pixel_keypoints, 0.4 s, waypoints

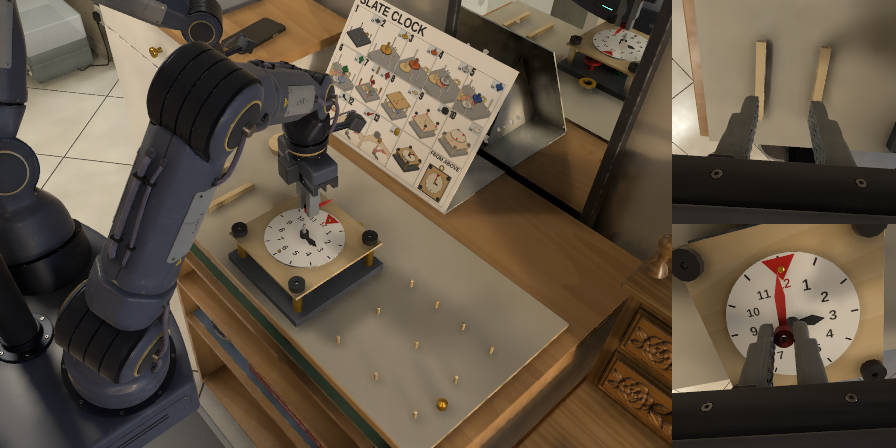R -46 -32 1109, -1 70 71, 54 60 -59, 15. L -223 -181 1256, 0 70 71, 65 54 -53, 40. Base. Camera 914, 1 -70 -71

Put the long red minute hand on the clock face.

R465405497464481493471491502 L374276500392368501374347501 B500500500
